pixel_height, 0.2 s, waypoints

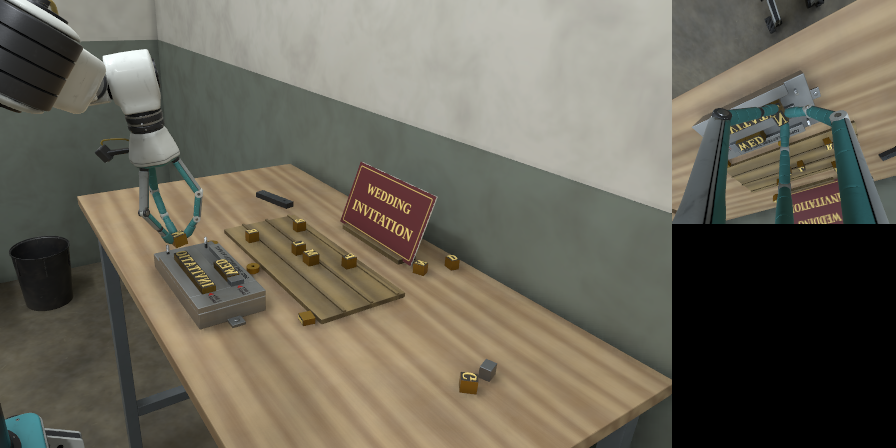R -284 440 943, 13 99 8, 36 -12 92, 16, tips 0 -16 200, 6 4 196, -16 11 200. Base. Camera 529, 1 40 92, 100 -3 0

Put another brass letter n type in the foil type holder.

R173234079503515501486t500508498i500499500m508489496
